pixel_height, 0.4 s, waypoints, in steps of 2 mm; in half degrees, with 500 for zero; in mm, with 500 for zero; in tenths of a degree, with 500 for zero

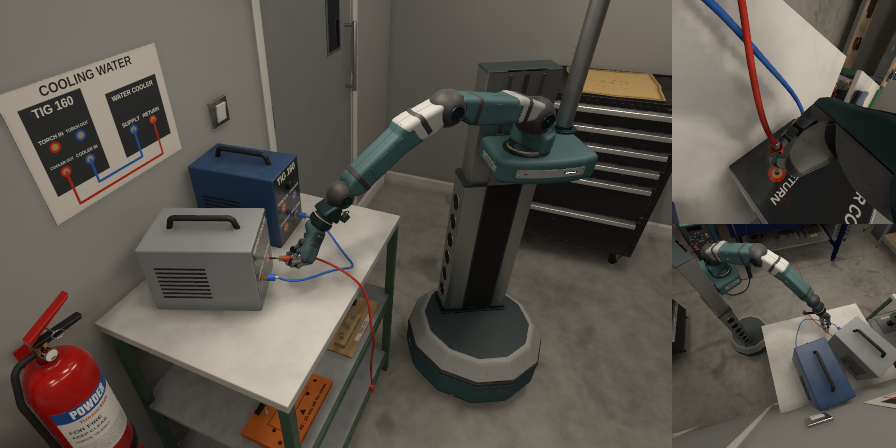R -151 794 928, -73 60 32, -4 43 -90, 4, tips 15 34 124, 16 60 125, 7 45 63. Base. Camera 1725, -2 59 81, 100 3 0

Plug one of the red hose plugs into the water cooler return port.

R289257465500500500496t503536482i507464480m500500500 B500500500
